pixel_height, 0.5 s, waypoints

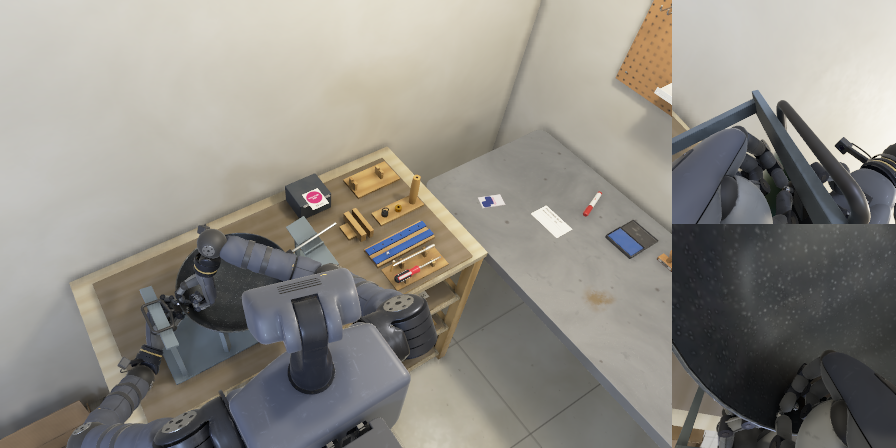R -386 1299 751, -78 49 -38, 54 84 -3, 0, tips 17 35 106, 19 54 108, 7 45 63, -10 42 56, -22 42 51. L -390 1302 757, 80 -35 49, 55 13 -82, 0, tips 17 -36 106, 19 -54 108, 7 -43 69, -10 -41 61, -22 -40 55. Base. Camera 1478, 1 78 62, 100 -2 0

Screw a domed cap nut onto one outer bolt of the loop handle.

R181302179572458534503t500497500i500503500m500500500r500500500l500500500 L180302177t500498499i501502499m500500500r500500500l500501500 B500500500
